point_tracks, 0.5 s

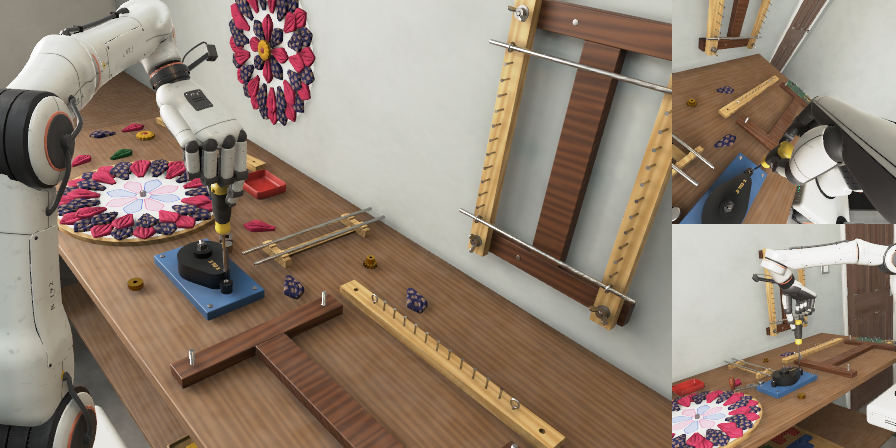R -197 -56 1044, 0 87 49, 74 34 -58, 12, tips 24 43 176, 22 89 178, 9 64 89, -14 62 79, -31 59 72. Base. Camera 1524, 5 -86 -50
0: (214.7, 124.9, 0.985)
1: (215.4, 187.8, 1.054)
2: (227.1, 193.4, 1.035)
3: (0.024, 0.043, 0.176)
4: (0.022, 0.089, 0.178)
5: (0.009, 0.064, 0.089)
6: (-0.014, 0.062, 0.079)
7: (-0.031, 0.059, 0.072)
base: (0.000, 0.000, 0.000)

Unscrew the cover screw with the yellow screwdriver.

0: (215.1, 129.4, 0.990)
1: (217.9, 192.8, 1.055)
2: (225.1, 196.3, 1.043)
3: (0.026, 0.078, 0.163)
4: (0.029, 0.053, 0.163)
6: (-0.014, 0.061, 0.080)
7: (-0.030, 0.059, 0.073)
